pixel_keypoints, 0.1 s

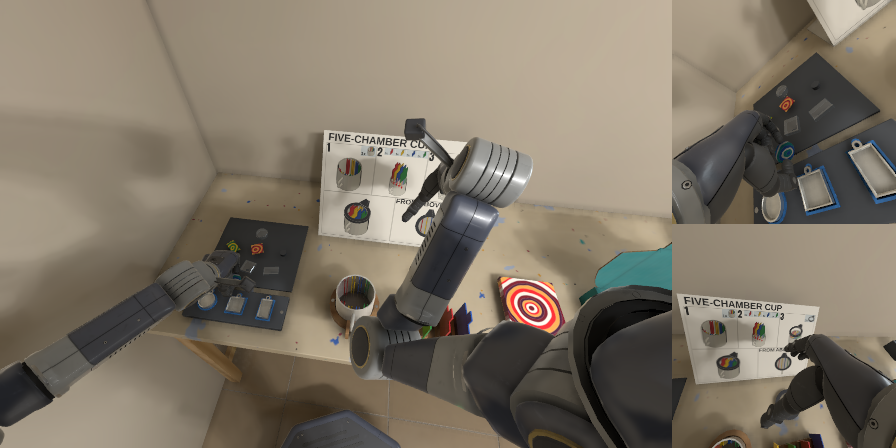R 166 -51 580, -32 43 85, 59 -61 53, 96, tips 15 -12 123, 21 106 124, 4 106 125, -13 107 122, -28 104 102. L -261 144 758, -5 60 80, -5 79 -61, 16, tips 17 -25 107, 17 -68 108, 6 -43 69, -10 -41 61, -21 -40 55. Base. Camera 1516, 0 -63 -78

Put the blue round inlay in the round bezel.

R625404500570487500596436500 L360563476378607479381592474t500499500i500503499m500500500r500501500l501500500 B500500500
